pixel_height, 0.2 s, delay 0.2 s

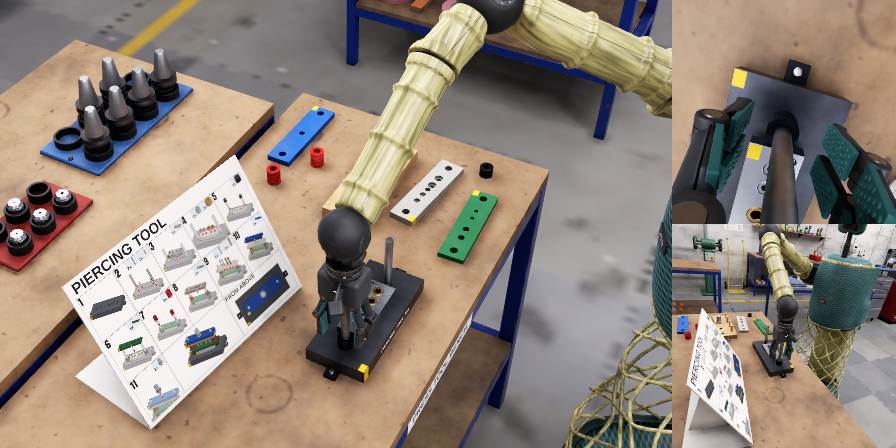R 13 1306 1123, 1 100 0, -88 1 48, 62. Base. Camera 1387, 0 68 73, 100 0 0

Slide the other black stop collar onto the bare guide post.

R344308127500500500500 B500500500
